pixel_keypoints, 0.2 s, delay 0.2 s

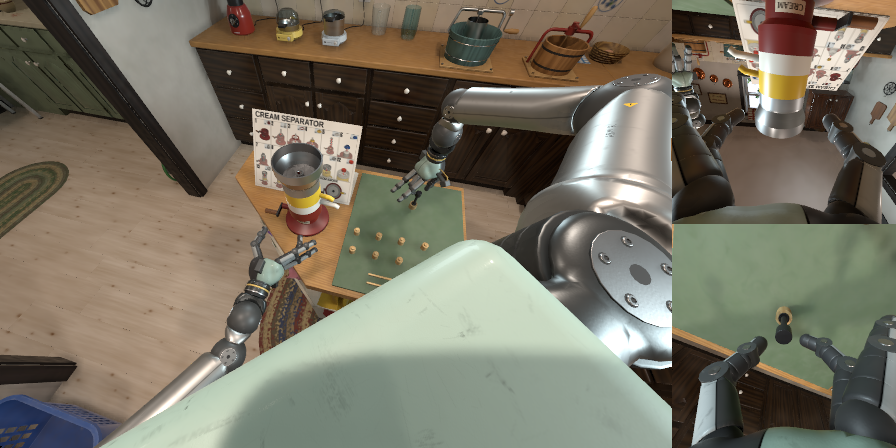R 309 -127 819, 0 54 84, -94 29 -18, 37, tips 0 -29 145, 23 100 131, 0 26 146, -23 101 130. L -159 34 656, 25 -82 52, -97 -21 14, 93, tips 0 56 145, 23 -102 129, 0 -54 146, -23 -103 129. Base. Head -29 57. Camera 740, 0 -54 -84

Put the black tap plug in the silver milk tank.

R592416522588449519574455519t500500500i500503497m500501500r500502499 L428573500428510499462521501t500500500i500500500m500499500r500500500 B500500500
